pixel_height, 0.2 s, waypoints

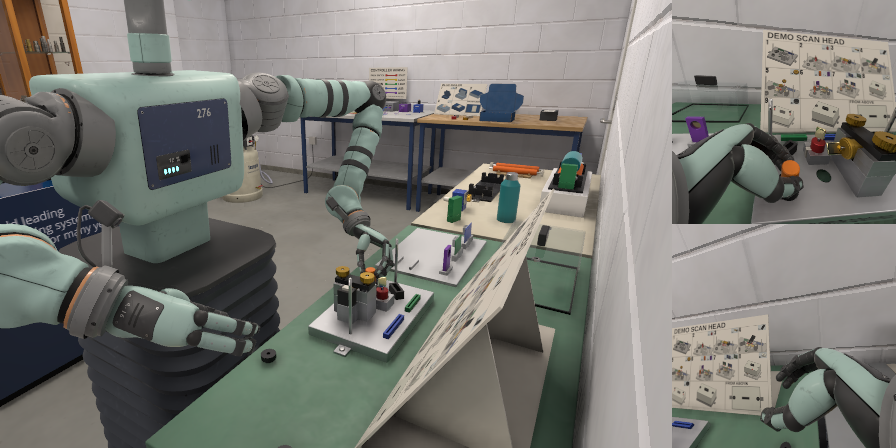R -113 258 379, 54 57 62, 75 0 -66, 35, tips 13 15 104, 20 63 105, 6 63 105. L 67 415 802, -20 66 -72, -96 2 28, 17, tips 13 -23 104, 18 -52 105, 4 -53 105. Base. Camera 469, -1 36 93, 100 2 0

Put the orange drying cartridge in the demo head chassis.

R232325212500500500501t500500500i500501500m500500500 L370270055500500500501t500501500i500499500m500499500
